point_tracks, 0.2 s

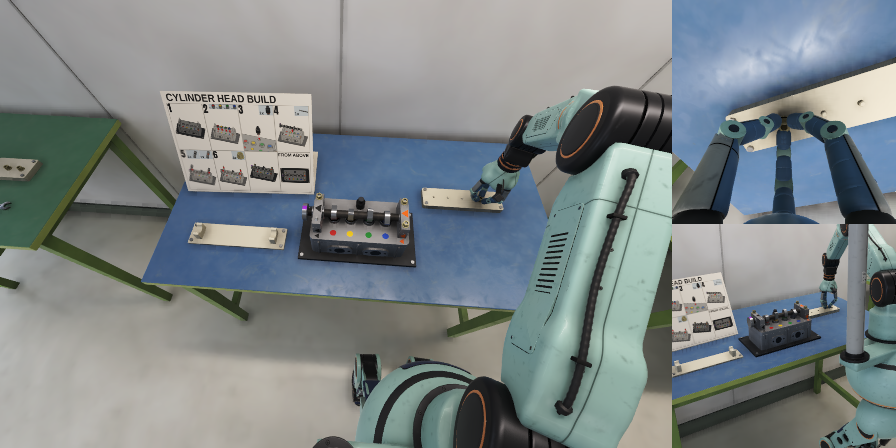R 455 -83 842, 0 49 87, -60 -69 39, 8, tips 0 -12 146, 11 6 146, -11 6 146. Base. Camera 736, 0 -49 -87
0: (501.4, 171.2, 0.738)
1: (484.4, 199.6, 0.837)
2: (477.0, 193.7, 0.848)
3: (0.000, -0.012, 0.146)
4: (0.011, 0.006, 0.146)
5: (-0.011, 0.006, 0.146)
base: (0.000, 0.000, 0.000)

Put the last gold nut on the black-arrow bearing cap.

0: (495.0, 162.2, 0.720)
1: (477.7, 191.1, 0.821)
2: (471.8, 187.5, 0.827)
3: (0.000, -0.004, 0.142)
4: (0.001, 0.000, 0.140)
5: (-0.001, 0.001, 0.140)
